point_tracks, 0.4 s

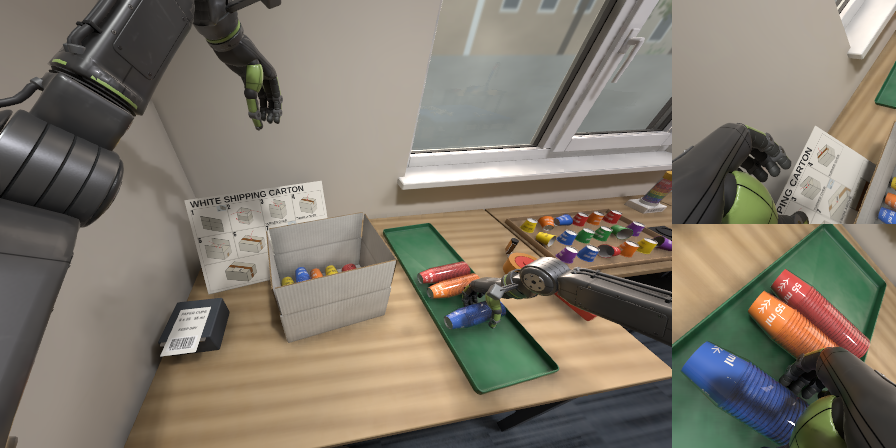R 405 249 633, 8 91 40, -28 -37 89, 66, tips 15 6 125, 21 87 125, 4 87 125, -12 88 121, -28 89 109. L -144 -217 464, -1 82 58, -28 55 -79, 46, tips 15 -16 124, 21 -77 125, 4 -77 125, -13 -78 122, -27 -80 109. Base. Head -5 38. Camera 618, 0 -79 -61
0: (486.7, 276.7, 0.585)
1: (491.9, 322.8, 0.595)
2: (466.2, 301.0, 0.671)
3: (0.015, 0.006, 0.125)
4: (0.021, 0.087, 0.125)
5: (0.004, 0.087, 0.125)
6: (-0.012, 0.088, 0.121)
7: (-0.028, 0.089, 0.109)
10: (254.0, 44.5, 0.395)
11: (256.9, 121.5, 0.438)
12: (273.5, 115.6, 0.490)
13: (0.015, -0.016, 0.124)
14: (0.021, -0.077, 0.125)
15: (0.004, -0.077, 0.125)
16: (-0.013, -0.078, 0.122)
17: (-0.027, -0.080, 0.109)
base: (0.000, 0.000, 0.000)
head: (-0.082, 0.659)

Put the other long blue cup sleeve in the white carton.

0: (486.8, 276.6, 0.584)
1: (490.4, 321.4, 0.599)
2: (467.6, 302.0, 0.666)
3: (0.015, 0.010, 0.125)
4: (0.021, 0.081, 0.125)
5: (0.004, 0.082, 0.125)
6: (-0.012, 0.083, 0.121)
7: (-0.028, 0.085, 0.109)
10: (254.0, 44.5, 0.395)
11: (256.9, 121.6, 0.438)
12: (273.5, 115.6, 0.490)
14: (0.021, -0.078, 0.126)
15: (0.004, -0.077, 0.126)
head: (-0.083, 0.659)
